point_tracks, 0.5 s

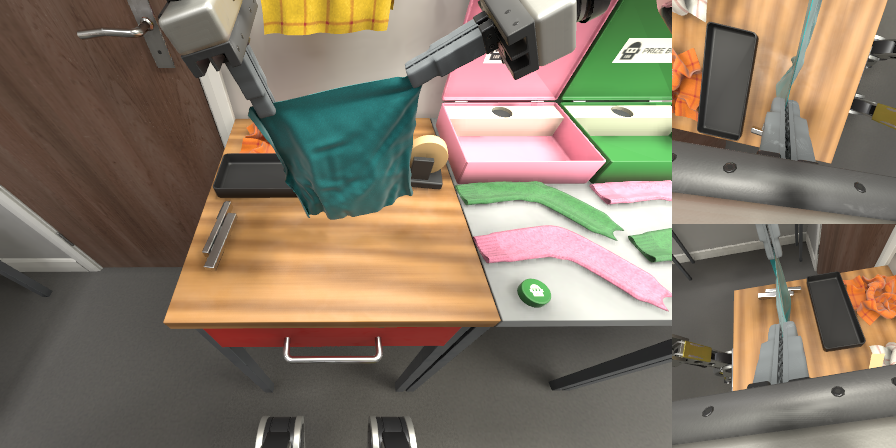R 90 -165 320, -83 31 47, -1 -84 54, 2. L -84 -142 350, 26 51 82, 1 85 -53, 2. Base. Head 0 52. Camera 1250, 0 -62 -79
0: (548.3, -4.9, 0.263)
1: (420.0, 75.5, 0.314)
2: (416.8, 64.0, 0.326)
10: (198.2, -17.6, 0.252)
11: (262.2, 107.9, 0.344)
12: (264.4, 96.4, 0.356)
base: (0.000, 0.000, 0.000)
head: (0.000, 0.908)

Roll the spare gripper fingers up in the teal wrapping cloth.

0: (519.6, 18.9, 0.292)
1: (403.7, 82.6, 0.343)
2: (401.8, 71.4, 0.352)
10: (192.2, -40.3, 0.250)
11: (247.2, 89.9, 0.350)
12: (249.4, 78.8, 0.360)
